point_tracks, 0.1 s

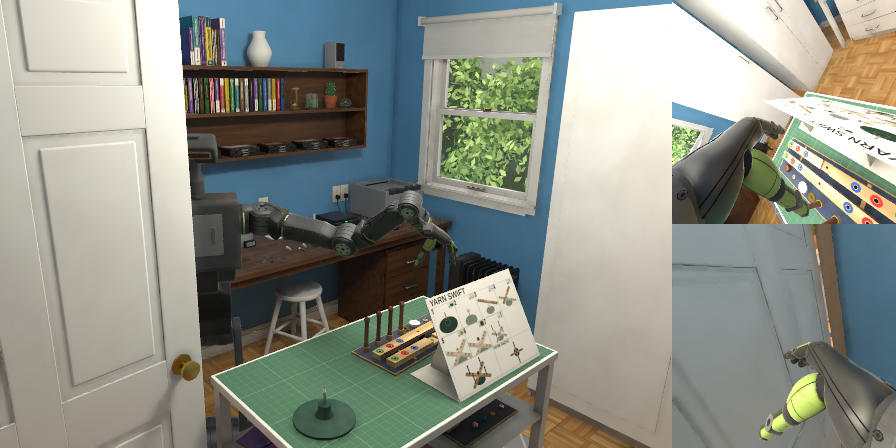R -655 -23 1335, 66 64 -39, -47 -6 -88, 96, tips 15 -12 123, 21 106 124, 4 106 125, -13 107 122, -28 104 102. L 307 119 1619, -7 89 45, -97 5 -24, 96, tips 15 12 123, 24 -105 124, 6 -106 125, -10 -40 66, -21 -39 60. Base. Camera 886, 1 -96 -27
0: (58.0, 185.5, 1.382)
1: (98.9, 215.8, 1.386)
2: (57.9, 212.5, 1.284)
3: (0.015, -0.012, 0.123)
4: (0.021, 0.106, 0.124)
5: (0.004, 0.106, 0.125)
6: (-0.013, 0.107, 0.122)
7: (-0.028, 0.104, 0.102)
10: (440.1, 227.1, 1.565)
11: (416.5, 262.6, 1.605)
12: (451.1, 260.3, 1.633)
13: (0.015, 0.012, 0.123)
14: (0.024, -0.105, 0.124)
15: (0.006, -0.106, 0.125)
16: (-0.010, -0.040, 0.066)
17: (-0.021, -0.039, 0.060)
base: (0.000, 0.000, 0.000)

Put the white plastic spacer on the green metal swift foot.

0: (58.0, 185.7, 1.382)
1: (98.8, 215.9, 1.386)
2: (57.9, 212.6, 1.284)
10: (438.2, 232.9, 1.571)
11: (415.0, 268.5, 1.609)
12: (450.2, 267.1, 1.631)
14: (0.023, -0.106, 0.124)
17: (-0.021, -0.039, 0.059)
